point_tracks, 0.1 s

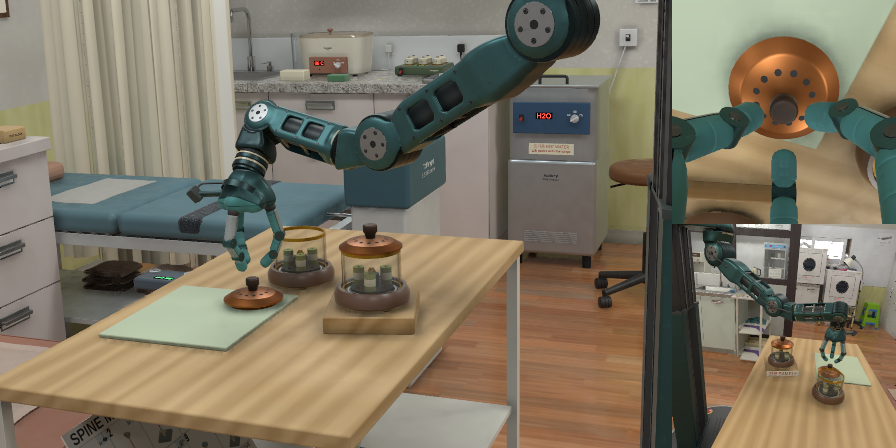R -150 62 1850, 4 97 24, 54 -22 81, 33, tips 0 -25 153, 22 12 153, -21 12 153. Base. Camera 1385, -4 -97 -24
0: (245.6, 191.5, 1.821)
1: (240.6, 261.9, 1.829)
2: (258.8, 254.4, 1.871)
3: (0.000, -0.025, 0.153)
4: (0.022, 0.012, 0.153)
5: (-0.021, 0.012, 0.153)
base: (0.000, 0.000, 0.000)

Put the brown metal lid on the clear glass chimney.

0: (246.2, 202.1, 1.826)
1: (241.2, 272.2, 1.833)
2: (259.4, 264.6, 1.876)
4: (0.022, 0.013, 0.153)
5: (-0.022, 0.013, 0.153)
